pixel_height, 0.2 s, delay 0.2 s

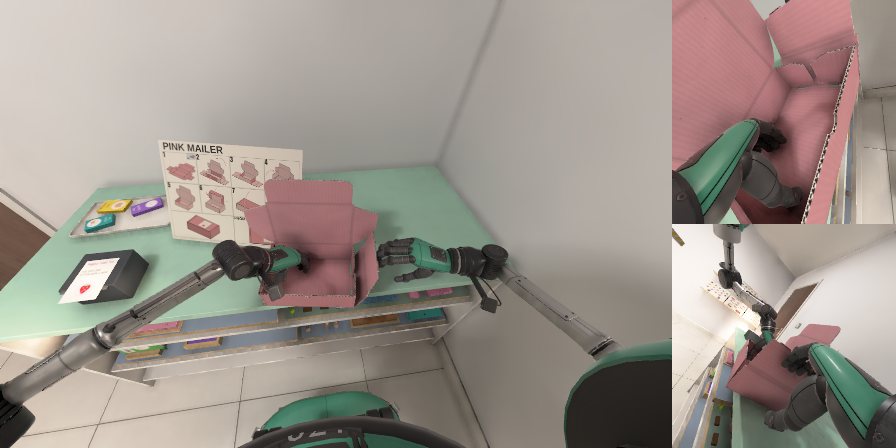R 138 482 292, -70 70 10, -70 -71 9, 70, tips 15 4 124, 21 90 125, 4 89 125, -12 90 122, -28 91 108. L -113 556 312, 0 100 1, -66 0 -75, 68, tips 14 -5 124, 21 -89 125, 4 -87 125, -12 -90 122, -27 -90 109. Base. Head -8 42. Camera 573, 1 73 68, 100 -1 0

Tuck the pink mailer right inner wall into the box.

R361266086501491510501t500500500i500500500m500500500r500500500l500499500 L292280009499500500501t501499500i500500500m500497501r500500500l500498500 B500500500
